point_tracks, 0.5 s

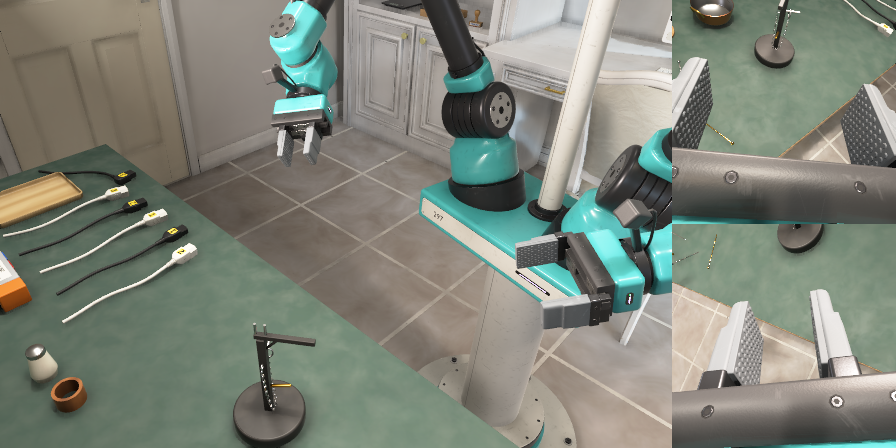R -65 -118 920, -10 91 -41, -95 4 32, 36. L 246 71 659, -97 19 13, -1 -60 80, 94. Camera 728, 0 -82 -58
0: (305.2, 96.4, 0.970)
1: (312.1, 152.1, 0.911)
2: (281.4, 154.9, 0.929)
10: (639.8, 264.0, 0.644)
11: (523.2, 251.4, 0.705)
12: (552.5, 316.2, 0.614)

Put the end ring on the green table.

0: (285.9, 129.2, 0.861)
1: (302.2, 201.5, 0.830)
2: (266.4, 202.8, 0.837)
10: (640.0, 264.2, 0.644)
11: (523.3, 251.4, 0.705)
12: (552.5, 316.3, 0.614)
